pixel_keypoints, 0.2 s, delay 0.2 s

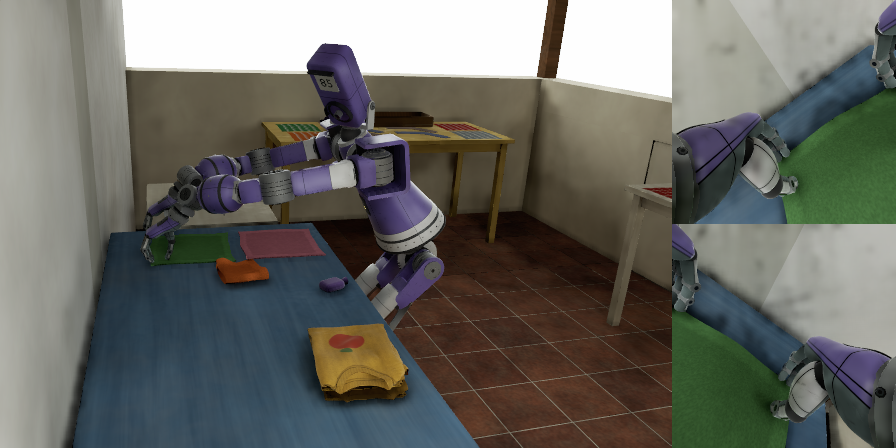R -608 35 2085, -6 95 32, -96 3 -27, 31, tips 15 24 124, 21 70 125, 4 70 125, -13 71 121. L -556 102 1900, -6 95 32, 96 -3 27, 31, tips 15 -24 124, 21 -70 126, 4 -70 125, -13 -70 122. Base. Camera 1560, 5 -94 -32

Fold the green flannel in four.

R323467501334516502316517501t500500500i500500500m500500500 L323496501331549500318550502t500501501m500501500r500500500 B500500500
